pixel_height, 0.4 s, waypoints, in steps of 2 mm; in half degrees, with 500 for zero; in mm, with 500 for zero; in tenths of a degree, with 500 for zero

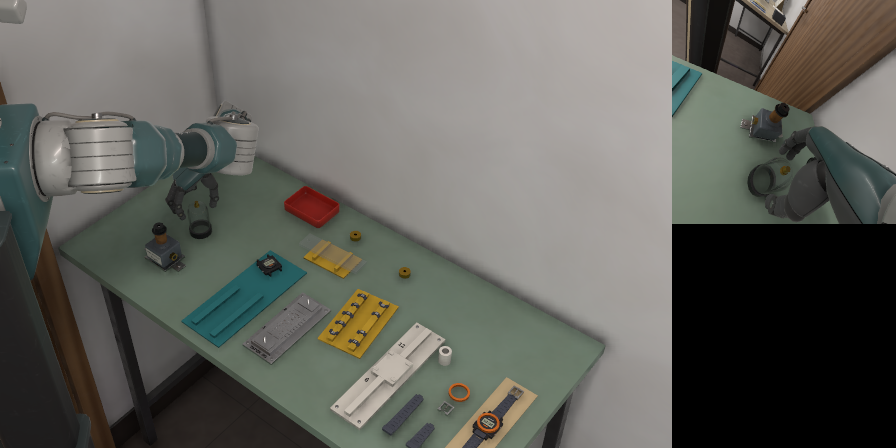R -337 1369 1545, -1 100 0, -91 0 -42, 58, tips 15 10 124, 24 83 125, 6 83 125, -10 41 60, -22 40 55. Base. Camera 2241, -1 68 74, 100 2 0

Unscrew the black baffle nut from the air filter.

R180198463500547500501t500499500i500501500m500500500r500500504l501500504 B500500500
